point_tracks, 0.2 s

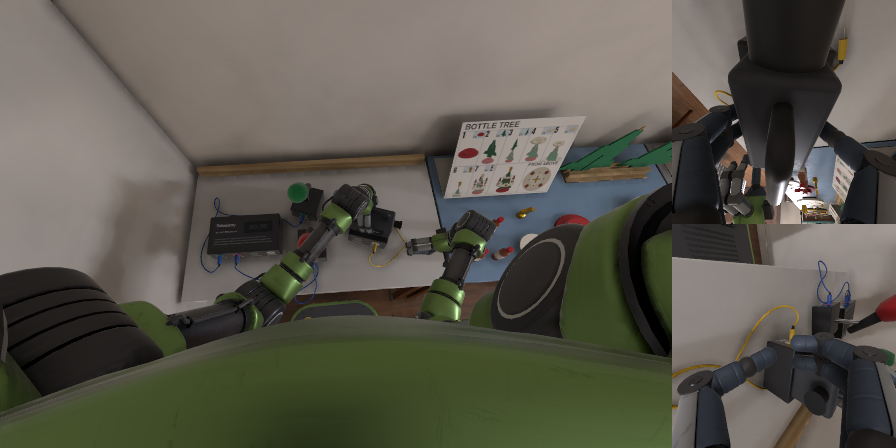R 244 93 910, -78 30 55, -62 -25 -74, 14, tips 0 -16 129, 12 15 131, -12 15 131. L 118 -24 925, 29 43 86, 26 -90 36, 71, tips 0 41 141, 12 -47 147, -12 -47 147. Base. Camera 984, 0 -37 -93
0: (444.3, 241.5, 0.843)
1: (410.4, 251.7, 0.922)
2: (406.1, 249.9, 0.897)
3: (0.000, -0.016, 0.129)
4: (0.012, 0.015, 0.131)
5: (-0.012, 0.015, 0.131)
10: (362.7, 197.9, 0.822)
11: (372.7, 204.1, 0.941)
12: (367.0, 228.0, 0.908)
13: (0.000, 0.041, 0.141)
14: (0.012, -0.047, 0.147)
15: (-0.012, -0.047, 0.147)
base: (0.000, 0.000, 0.000)

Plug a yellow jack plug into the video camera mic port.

0: (444.3, 241.6, 0.843)
1: (410.4, 251.7, 0.922)
2: (406.1, 250.0, 0.897)
3: (0.000, -0.016, 0.130)
10: (362.7, 198.0, 0.822)
11: (372.2, 206.4, 0.938)
12: (367.6, 225.7, 0.911)
13: (0.000, 0.008, 0.134)
14: (0.012, -0.013, 0.141)
15: (-0.012, -0.016, 0.142)
